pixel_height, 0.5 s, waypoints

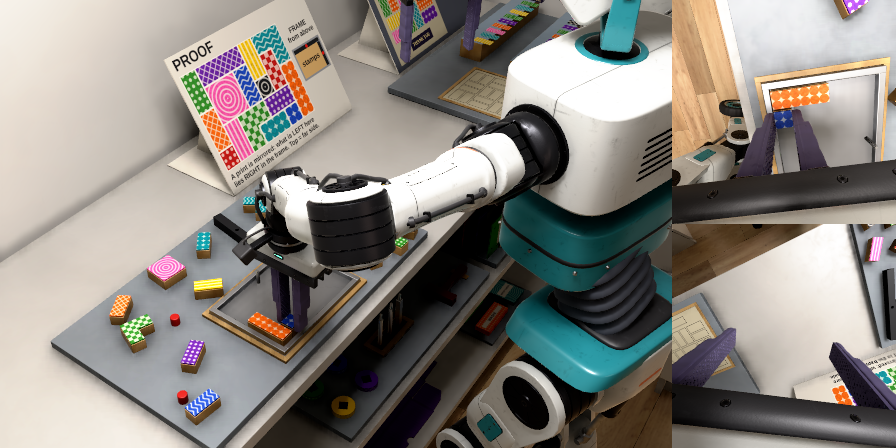R 196 729 1432, -1 100 1, -92 -1 -38, 128. L -74 938 904, 0 100 0, -81 0 58, 23. Base. Camera 992, 0 63 77, 100 0 0

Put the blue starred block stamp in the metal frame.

R436047263 L291319049500500500515 B500500500
